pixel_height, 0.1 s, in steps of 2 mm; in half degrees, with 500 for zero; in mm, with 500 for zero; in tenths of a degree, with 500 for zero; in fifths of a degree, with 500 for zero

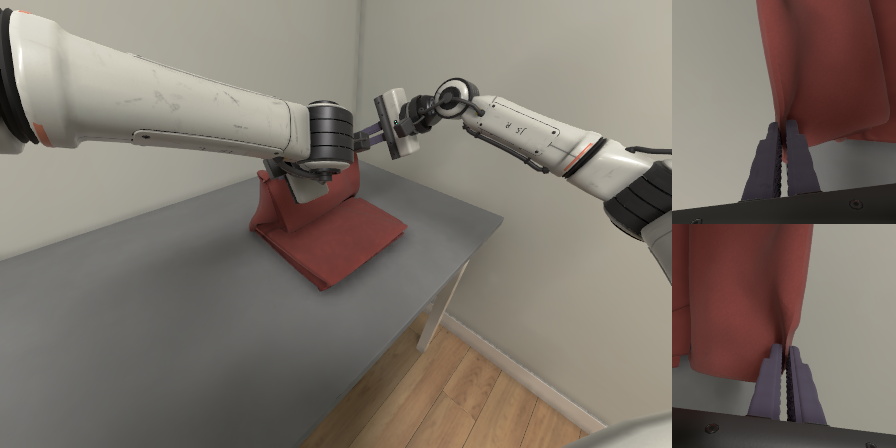R 31 211 602, -69 50 52, -35 -87 35, 7. L -119 211 459, -41 49 77, 36 86 -36, 7. Base. Head -20 37. Camera 1182, 0 60 80, 100 0 0

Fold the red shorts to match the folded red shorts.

R352155476496499497499 L283181476496500497498 B500500500 E500500
